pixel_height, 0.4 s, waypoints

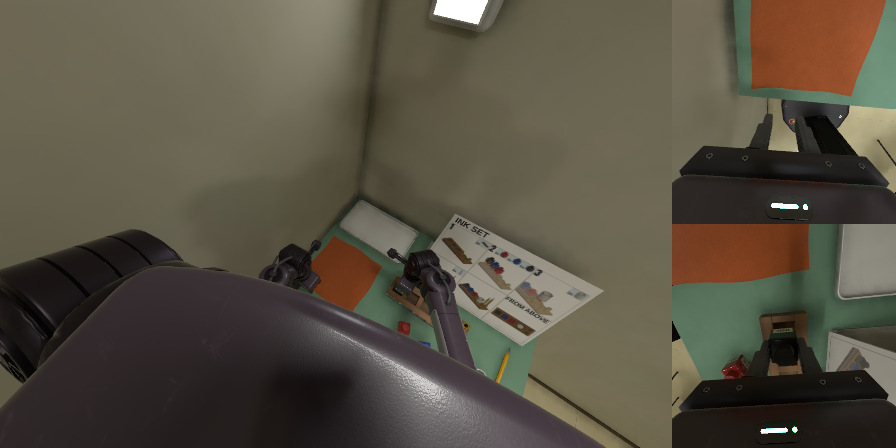R 241 796 232, -1 100 0, 60 1 80, 37. L -102 740 218, 0 100 0, 81 -1 -59, 32. Base. Camera 881, 0 85 52, 100 0 0

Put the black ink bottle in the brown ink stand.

R401285066501499500488 L304283141500500500500 B500500500
